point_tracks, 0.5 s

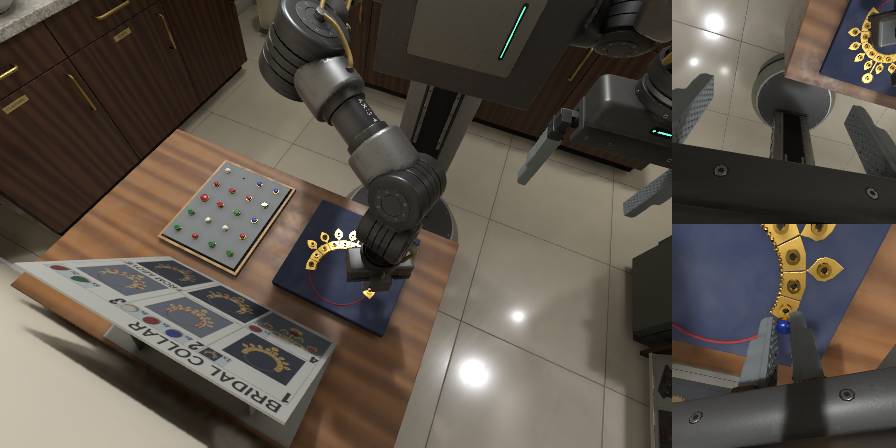R 70 118 648, -3 52 86, 100 -5 6, 12. L 285 -42 382, -3 52 86, -93 -33 17, 110. Base. Camera 679, 3 -52 -85
0: (378.9, 256.4, 0.545)
1: (362.4, 282.9, 0.647)
2: (378.3, 282.0, 0.649)
10: (672.1, 101.6, 0.279)
11: (521.7, 170.4, 0.393)
12: (639.2, 205.2, 0.371)
base: (0.000, 0.000, 0.000)

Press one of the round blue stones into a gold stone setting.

0: (378.7, 260.9, 0.558)
1: (365.4, 286.0, 0.660)
2: (375.2, 285.4, 0.662)
10: (672.7, 101.7, 0.279)
11: (522.1, 170.5, 0.393)
12: (639.6, 205.3, 0.371)
